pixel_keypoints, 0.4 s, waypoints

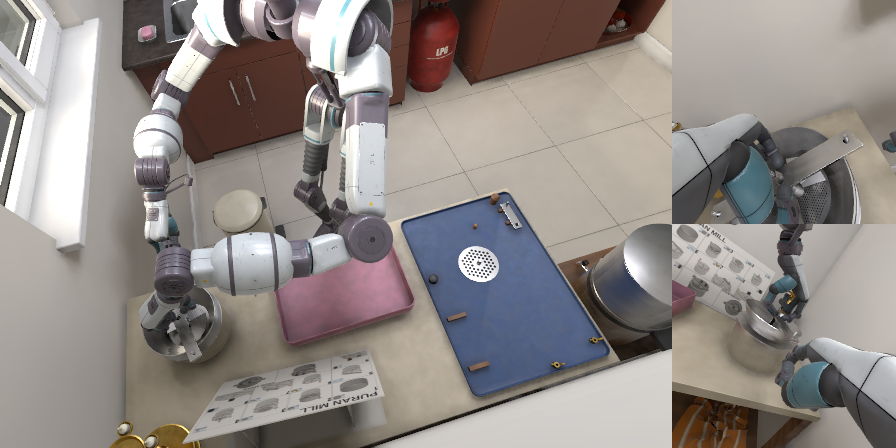R -508 84 1181, 8 71 70, -7 71 -70, 0, tips 45 96 117, 40 136 150, 8 50 80. L -426 252 1016, 15 44 89, 81 -57 15, 16, tips 24 -32 134, 26 -81 136, 9 -56 78. Base. Camera 1113, -9 -50 -86

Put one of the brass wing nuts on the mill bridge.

R322498500t500500500i500499500m500500500 L317622501350630502335646500t500508499i499490499m500500507 B500500500
